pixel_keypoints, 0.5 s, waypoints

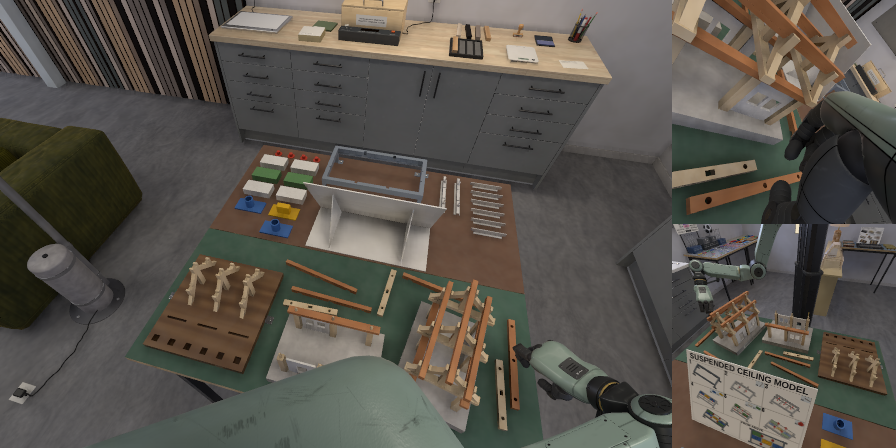R 467 353 775, 12 49 87, -51 -72 48, 16, tips 22 32 128, 23 81 130, 8 53 90, -13 49 80. Base. Head 72 50. Camera 913, 0 -65 -76

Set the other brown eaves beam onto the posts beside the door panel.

R702727577688745566676721569t500500500i500500500m500500500r500500500 B500500500 E499500
